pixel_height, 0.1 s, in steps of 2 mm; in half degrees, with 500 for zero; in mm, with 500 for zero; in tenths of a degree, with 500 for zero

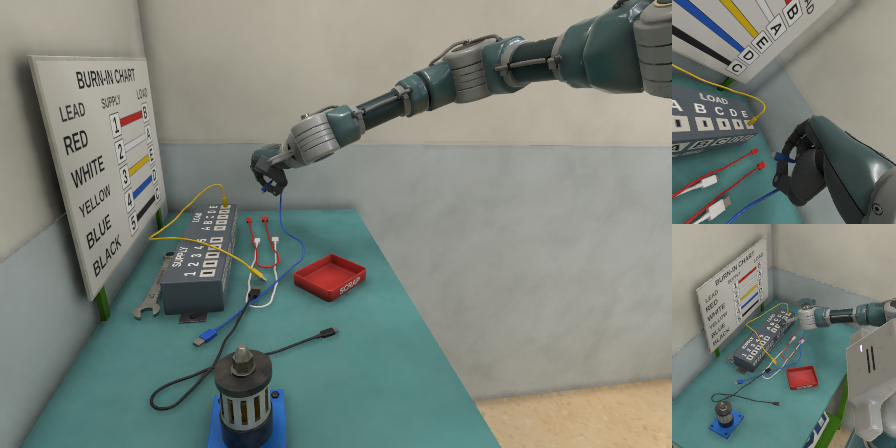R -144 262 817, -14 90 42, -72 -38 58, 2, tips 18 34 107, 18 56 108, 7 45 62, -10 43 55, -22 42 51. Base. Camera 1194, 2 39 92, 100 -4 0

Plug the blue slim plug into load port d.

R258187466513489491499t500508496i501491495m500500500r500500500l501499500 B500500500
